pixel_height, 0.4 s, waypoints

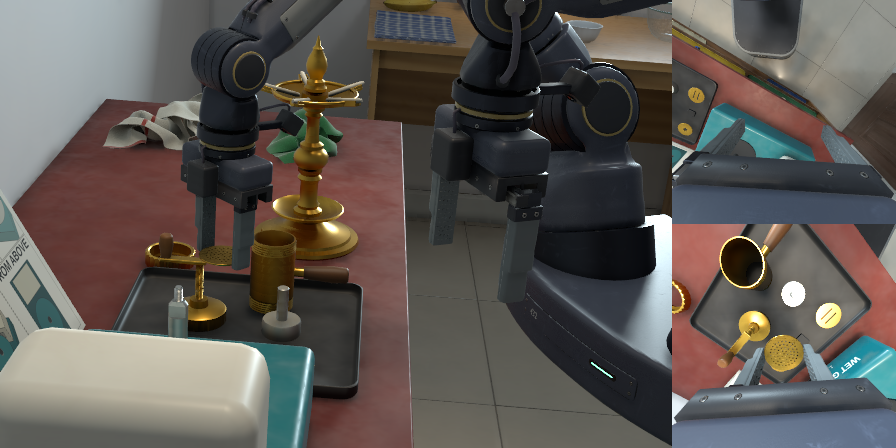R -96 528 1206, -1 100 0, 70 0 -72, 55. L 145 375 873, 0 100 0, 39 0 -92, 110. Base. Camera 656, 3 37 93, 100 -7 0

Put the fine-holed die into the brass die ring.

R198186154500477500491 L474256281500500500500 B500500500
